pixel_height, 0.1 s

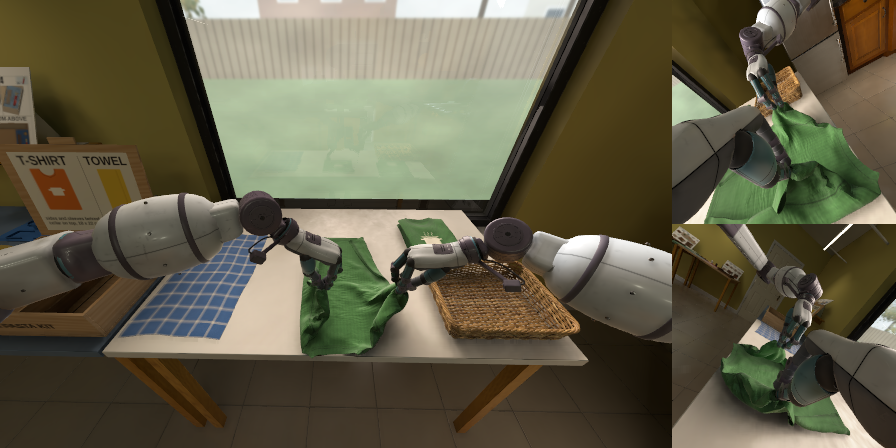R 172 465 385, -39 92 6, -91 -39 15, 0, tips 21 52 154, 32 62 155, 5 63 154. L -30 463 392, 5 100 0, -99 5 -13, 0, tips 18 -48 153, 26 -64 155, 5 -61 155. Base. Head 0 35. Camera 581, 0 57 82, 100 0 0

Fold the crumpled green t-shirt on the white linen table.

R401284115500500502500t503528488i497481491m501491495 L332285104500500501500t506472489i503520491m501510494 B500500500
